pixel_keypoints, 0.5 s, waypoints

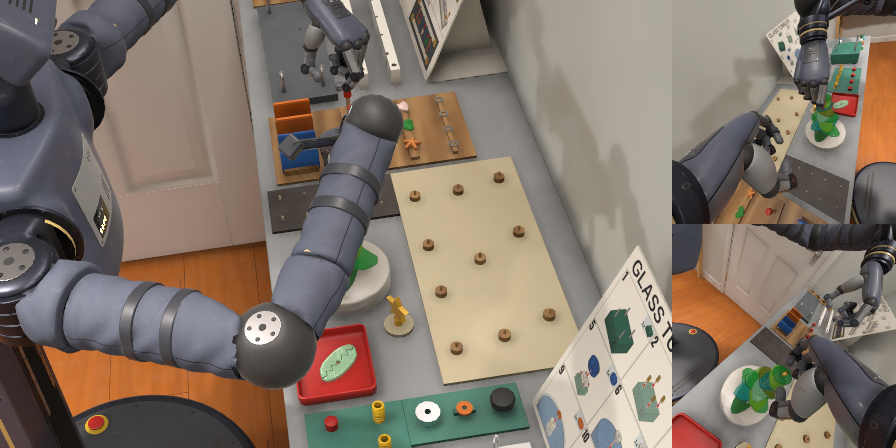R 3 -45 1493, 1 73 68, -29 -65 70, 21, tips 17 21 107, 17 72 108, 7 44 73, -10 41 64, -22 39 57. L -11 -204 1588, -13 87 47, -78 -38 49, 15, tips 17 -26 106, 17 -68 108, 6 -44 74, -10 -41 66, -21 -39 59. Camera 2012, -8 -72 -69

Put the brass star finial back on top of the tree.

R497312478502428480495404478t500500500i500500500m500500501r500499502l501500503 L502181500482290501502303499t500501501m500500500r500500501l500500501
